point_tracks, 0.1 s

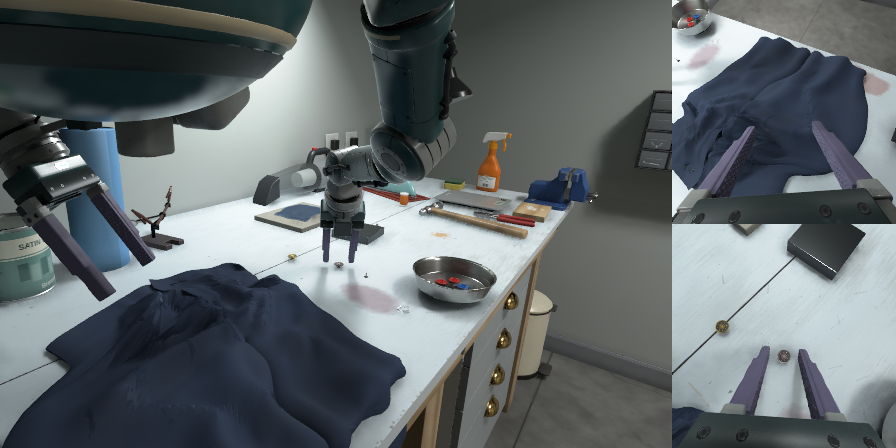R 6 66 879, -5 72 70, 100 3 4, 40. L -242 52 489, 52 82 23, -6 31 -95, 80. Camera 352, 4 -95 -30
0: (341.4, 212.0, 0.795)
1: (323.2, 254.6, 0.878)
2: (352.4, 255.3, 0.880)
10: (52.2, 180.0, 0.461)
11: (97.4, 288.9, 0.442)
12: (144.5, 252.4, 0.537)

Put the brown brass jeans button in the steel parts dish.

0: (341.3, 213.5, 0.796)
1: (323.1, 256.0, 0.879)
2: (352.3, 256.7, 0.881)
10: (52.2, 180.2, 0.461)
11: (97.4, 289.1, 0.442)
12: (144.4, 252.6, 0.537)
